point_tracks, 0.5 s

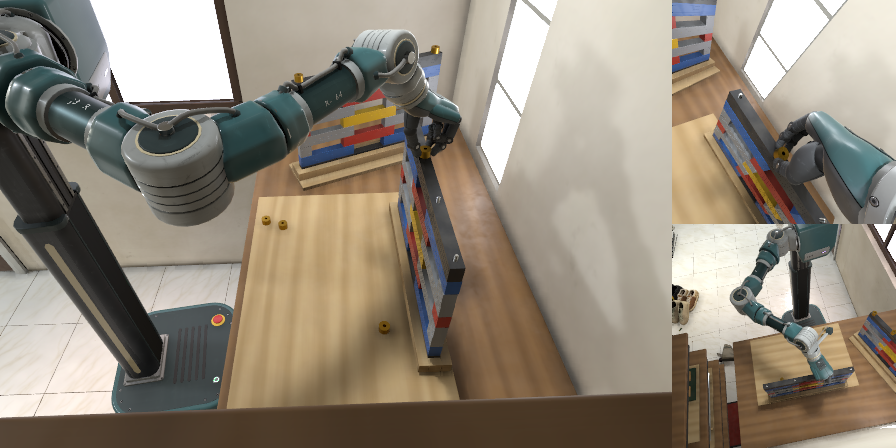R 158 -136 774, 2 72 69, 89 -33 32, 14, tips 15 33 124, 23 61 125, 6 63 125, -10 40 60, -21 40 54. Base. Camera 743, -2 -72 -70
0: (431.7, 84.9, 0.691)
1: (415.1, 150.3, 0.768)
2: (430.5, 145.1, 0.779)
3: (0.015, 0.033, 0.124)
4: (0.023, 0.061, 0.125)
5: (0.006, 0.063, 0.125)
6: (-0.010, 0.040, 0.060)
7: (-0.021, 0.040, 0.054)
base: (0.000, 0.000, 0.000)

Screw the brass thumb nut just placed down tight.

0: (432.8, 84.0, 0.692)
1: (418.6, 145.5, 0.779)
2: (429.0, 148.8, 0.770)
3: (0.017, 0.048, 0.119)
4: (0.023, 0.054, 0.123)
5: (0.005, 0.055, 0.122)
6: (-0.011, 0.042, 0.057)
7: (-0.021, 0.041, 0.051)
